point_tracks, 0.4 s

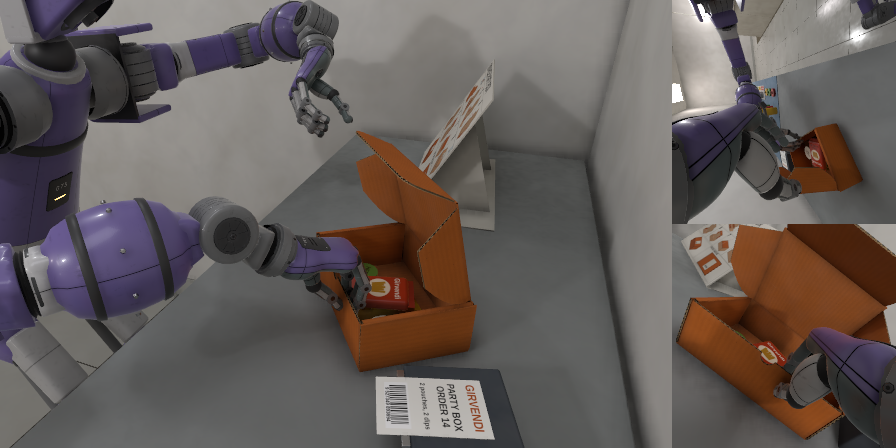R 10 107 705, 27 79 55, 88 -43 18, 0, tips 16 40 123, 21 52 126, 4 50 124, -12 50 121. L -5 -180 881, 59 79 -16, 72 -42 56, 50, tips 15 -15 124, 21 -79 125, 4 -79 125, -13 -80 122. Base. Camera 1336, 0 -88 -47
0: (317.2, 233.0, 0.638)
1: (335.8, 301.9, 0.703)
2: (348.2, 295.4, 0.706)
3: (0.016, 0.040, 0.123)
4: (0.021, 0.052, 0.126)
5: (0.004, 0.050, 0.124)
6: (-0.012, 0.050, 0.121)
10: (293.2, 71.0, 0.900)
11: (345.9, 115.6, 0.900)
12: (317.6, 127.5, 0.862)
13: (0.015, -0.015, 0.124)
14: (0.021, -0.079, 0.125)
15: (0.004, -0.079, 0.125)
16: (-0.013, -0.080, 0.122)
base: (0.000, 0.000, 0.000)

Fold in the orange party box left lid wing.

0: (288.7, 216.6, 0.675)
1: (309.8, 286.0, 0.734)
2: (322.5, 281.5, 0.734)
3: (0.020, 0.078, 0.100)
4: (0.018, 0.025, 0.111)
5: (0.005, 0.039, 0.118)
6: (-0.011, 0.045, 0.118)
10: (292.8, 70.8, 0.900)
11: (345.4, 115.4, 0.901)
12: (317.2, 127.3, 0.862)
13: (0.015, -0.014, 0.124)
14: (0.021, -0.080, 0.125)
